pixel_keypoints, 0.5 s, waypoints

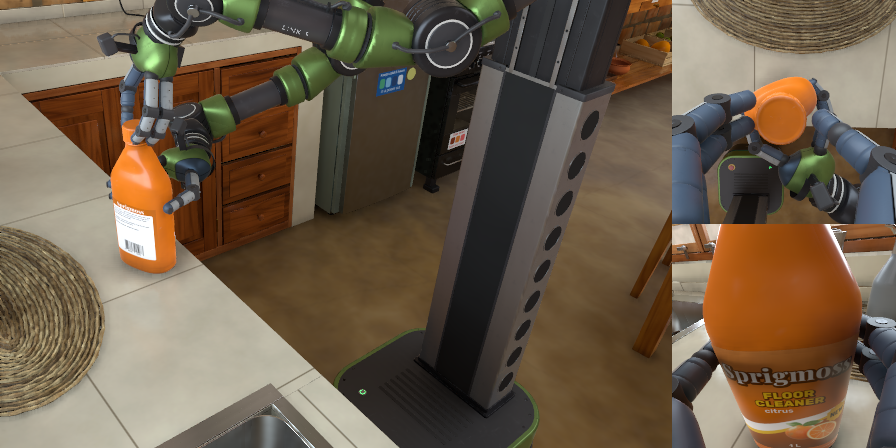R -308 -43 999, -42 53 -74, -90 -29 31, 90, tips 0 -53 145, 12 54 147, -12 54 147. L -299 -145 936, -33 88 33, -61 -47 63, 45, tips 0 32 146, 12 -30 146, -12 -31 146. Camera 1556, 9 -84 -54

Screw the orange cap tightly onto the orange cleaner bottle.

R353407500332471502285446498t500538495i500469498m500468498 L303230514281349480317356521t500495500i500505500m500504501
